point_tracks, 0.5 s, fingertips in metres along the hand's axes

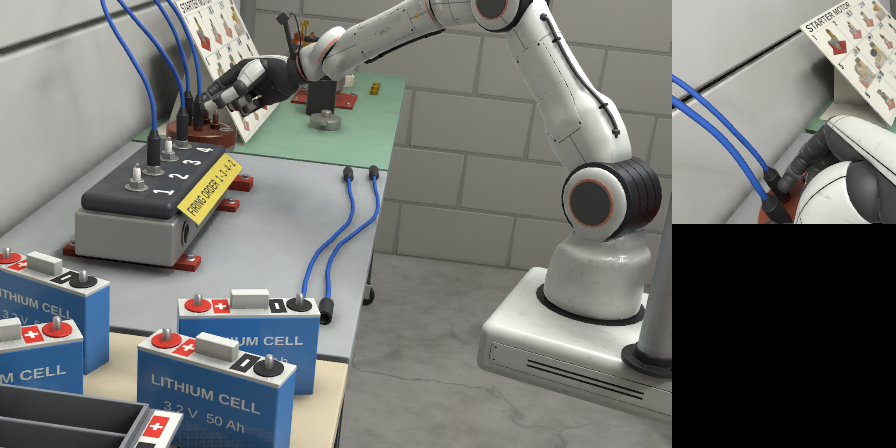R -263 -246 1840, -83 55 -12, -32 -29 90, 22, tips 22 36 177, 22 97 178, 9 62 104, -14 57 93, -31 56 84. Base. Camera 592, 9 -94 -34
0: (255.2, 70.6, 1.854)
1: (207.6, 103.6, 1.821)
2: (203.6, 100.0, 1.859)
3 thumb: (0.022, 0.036, 0.177)
4 index: (0.022, 0.097, 0.178)
5 middle: (0.009, 0.062, 0.104)
6 ring: (-0.014, 0.057, 0.093)
7 little: (-0.031, 0.056, 0.084)
base: (0.000, 0.000, 0.000)

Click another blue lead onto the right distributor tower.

0: (296.4, 46.7, 1.864)
1: (255.5, 87.6, 1.842)
2: (248.8, 81.6, 1.876)
4 index: (0.022, 0.096, 0.178)
5 middle: (0.009, 0.062, 0.105)
6 ring: (-0.014, 0.057, 0.094)
7 little: (-0.031, 0.056, 0.083)
